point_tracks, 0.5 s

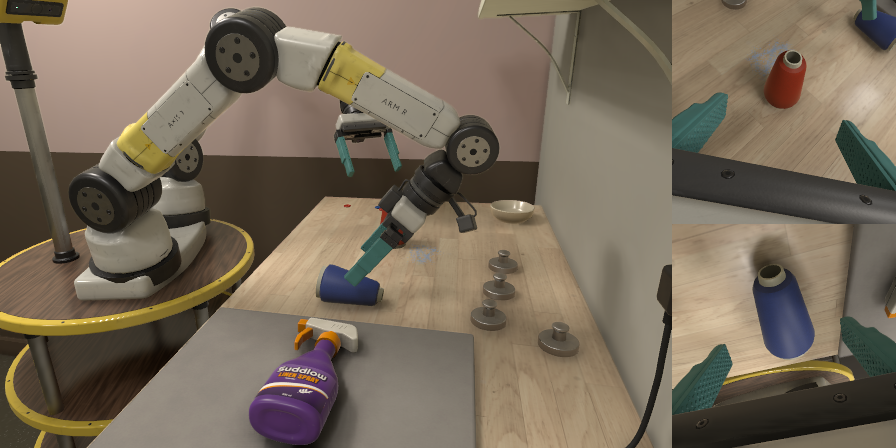R 45 63 809, -58 69 43, -27 34 -90, 110. L 90 -134 1126, 25 90 -36, -94 14 -30, 110. Camera 417, -4 -94 -34
0: (407.3, 210.6, 0.757)
1: (369.3, 245.3, 0.868)
2: (352.8, 276.7, 0.750)
10: (359.6, 124.8, 1.169)
11: (347.3, 169.3, 1.106)
12: (397.7, 163.7, 1.145)

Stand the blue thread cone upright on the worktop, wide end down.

0: (402.0, 241.8, 0.778)
1: (359.7, 273.3, 0.870)
2: (347.8, 296.9, 0.789)
10: (359.6, 125.2, 1.169)
11: (347.4, 169.7, 1.106)
12: (397.8, 164.2, 1.145)
